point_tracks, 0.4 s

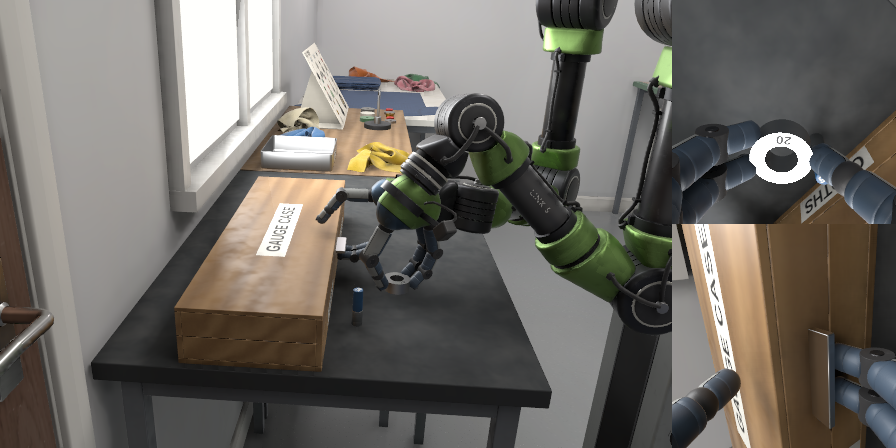R 0 17 1016, -86 46 23, 51 81 29, 53, tips 0 -36 145, 12 34 146, -12 35 147. L 86 75 837, -9 87 48, -89 14 -43, 29, tips 0 24 145, 12 -23 147, -12 -23 147. Base. Camera 464, 3 -93 -36
0: (396.7, 200.5, 0.989)
1: (323.9, 215.6, 1.006)
2: (345.4, 250.1, 1.027)
3: (0.000, -0.036, 0.145)
4: (0.012, 0.034, 0.146)
5: (-0.012, 0.035, 0.147)
10: (408.8, 200.1, 0.780)
11: (381.0, 279.2, 0.827)
12: (410.7, 272.9, 0.848)
13: (0.000, 0.024, 0.145)
14: (0.012, -0.023, 0.147)
15: (-0.012, -0.023, 0.147)
base: (0.000, 0.000, 0.000)

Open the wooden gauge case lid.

0: (396.6, 198.8, 0.987)
1: (323.6, 213.7, 1.005)
2: (345.4, 248.5, 1.026)
5: (-0.012, 0.034, 0.147)
10: (408.6, 200.2, 0.780)
11: (385.5, 278.3, 0.829)
12: (406.2, 273.9, 0.844)
13: (0.000, 0.009, 0.140)
14: (0.012, -0.010, 0.143)
15: (-0.012, -0.011, 0.143)
